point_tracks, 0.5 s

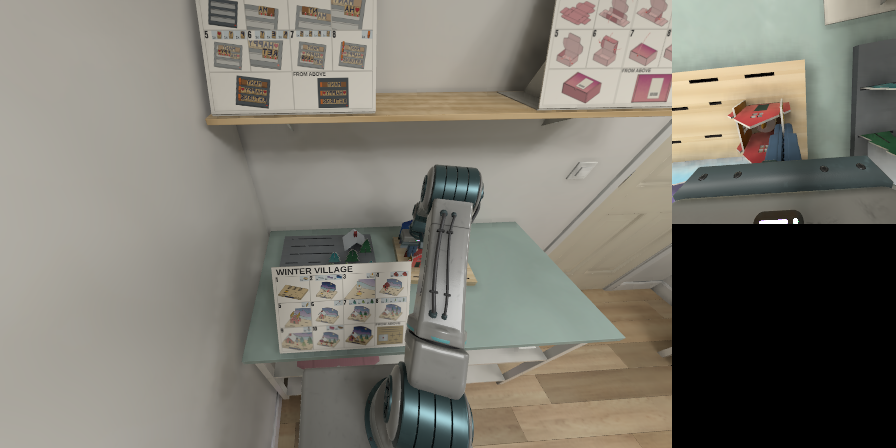R 310 123 936, 0 74 68, -100 -3 3, 1. Base. Head -3 43. Camera 810, 0 -73 -68
0: (416.5, 232.2, 0.855)
1: (411.8, 252.6, 0.936)
2: (406.7, 252.4, 0.937)
base: (0.000, 0.000, 0.000)
head: (-0.049, 0.751)

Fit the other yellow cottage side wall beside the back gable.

0: (415.3, 235.6, 0.868)
1: (410.7, 255.4, 0.949)
2: (405.9, 255.2, 0.949)
